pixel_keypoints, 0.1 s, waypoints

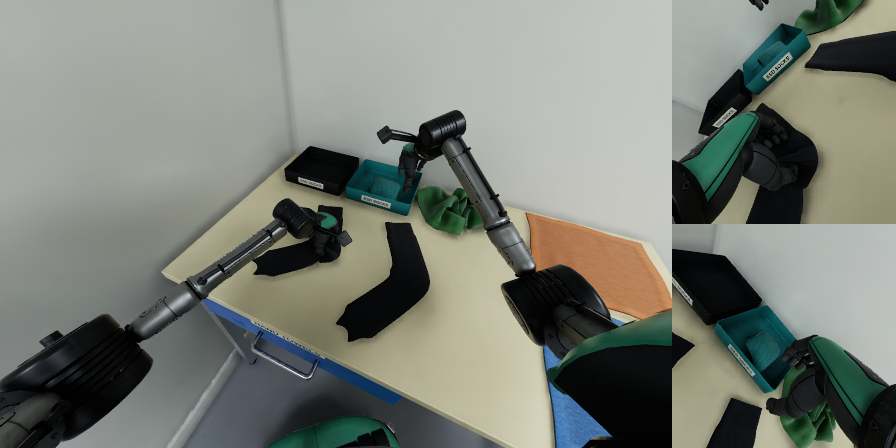R 189 -123 667, -2 67 74, 9 -74 67, 62, tips 15 8 125, 21 85 126, 4 85 125, -12 85 122, -27 88 110. L -29 59 668, -3 68 73, -43 65 -62, 41, tips 16 -23 124, 21 -77 126, 4 -81 125, -12 -80 122, -28 -83 109. Base. Head -15 40. Camera 1331, 2 -71 -71

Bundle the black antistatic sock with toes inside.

R577372500569447495566418504t500500500i500500500r500500500l500500500 L486482505481538508491519500t500500500i500504499m500506499r500509500l500510500 B500500500
